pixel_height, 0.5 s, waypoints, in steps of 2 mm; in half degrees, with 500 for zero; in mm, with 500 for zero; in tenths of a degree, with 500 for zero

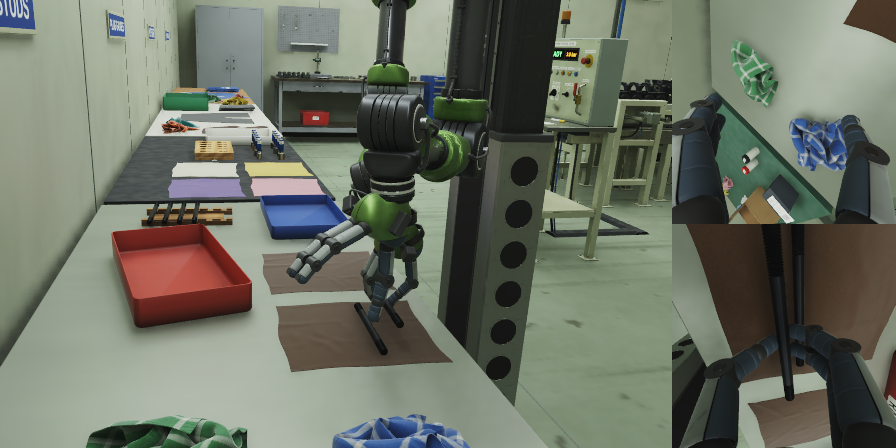R 107 443 1011, -18 98 -4, -96 -18 -22, 8, tips 0 -13 144, 12 12 146, -12 12 146. L 18 313 733, -48 82 -31, 70 57 44, 126, tips 0 75 145, 12 -74 147, -12 -74 147. Base. Camera 1316, 1 29 96, 100 -4 0

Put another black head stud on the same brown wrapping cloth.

R391305433501502495492t500517492i500483492m500484493 L339291502500500500500 B500500500
